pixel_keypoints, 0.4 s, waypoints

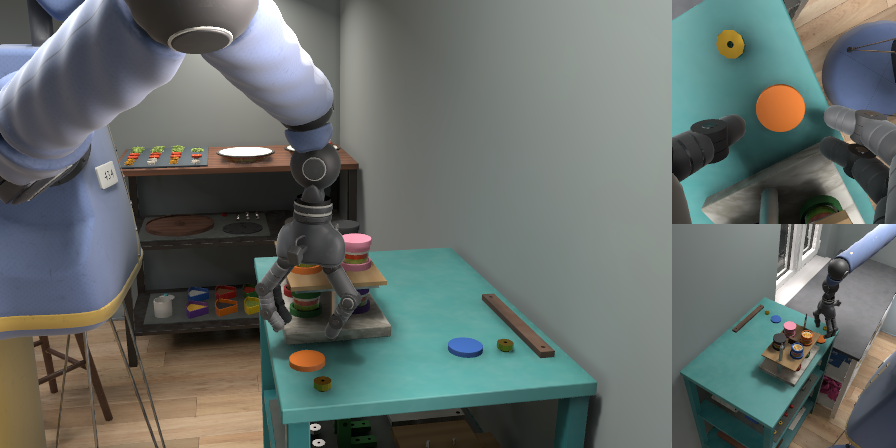R -48 162 1101, -6 96 28, -93 -16 32, 66, tips 0 -45 172, 15 44 174, -15 44 174. Base. Camera 530, 0 -96 -27

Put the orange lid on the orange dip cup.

R474586510494694513448679509t500500500i500500500m500500499 B500500500
